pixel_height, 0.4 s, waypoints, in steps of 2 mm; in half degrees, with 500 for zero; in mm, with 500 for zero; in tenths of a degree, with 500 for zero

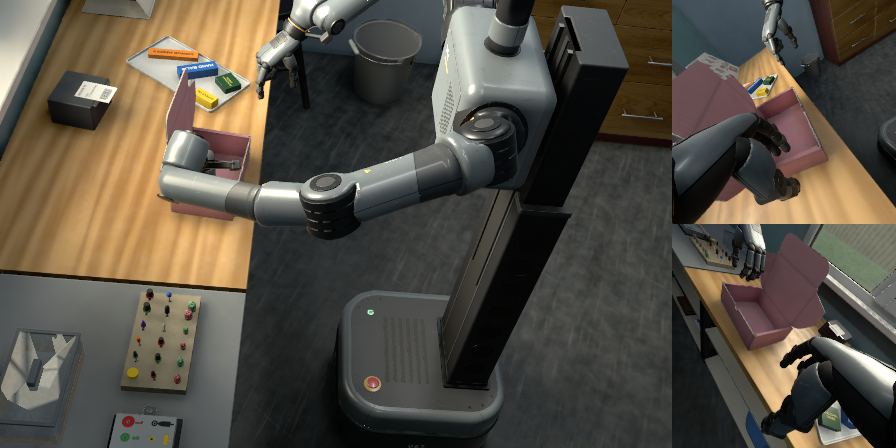R -11 1216 1527, 8 99 -7, -90 4 -43, 49, tips 17 2 124, 28 91 125, 6 44 75, -13 40 67. L -142 1225 1169, 8 99 -6, 8 -7 -99, 43, tips 16 -19 124, 26 -74 125, 6 -82 128, -15 -79 123. Base. Camera 2095, 8 74 67, 99 -11 0

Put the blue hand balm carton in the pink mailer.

R276086440499500504501t500499500i500500500m500500500r500500500 L237202463518480504496t500500500i500500500m500507497r500504499 B500500501
